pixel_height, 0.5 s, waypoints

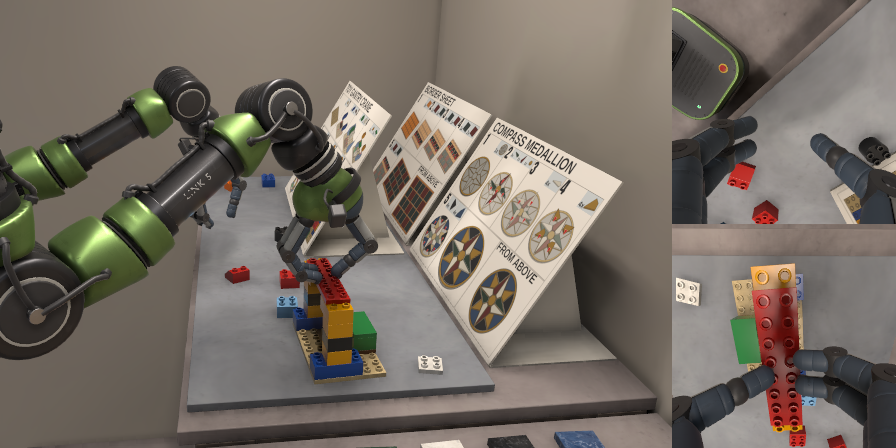R -2 373 809, 0 100 -1, -97 0 -25, 15, tips 0 -16 129, 12 16 131, -12 15 130. L -202 404 1143, 0 100 -1, 60 0 80, 47, tips 0 32 145, 12 -32 146, -12 -32 146. Base. Camera 495, 1 34 94, 100 -3 0

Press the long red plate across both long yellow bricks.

R322290103501500496485t500507497i500494498m500496498 L217213090500500500501t500500500i500500500m500500500 B500500500
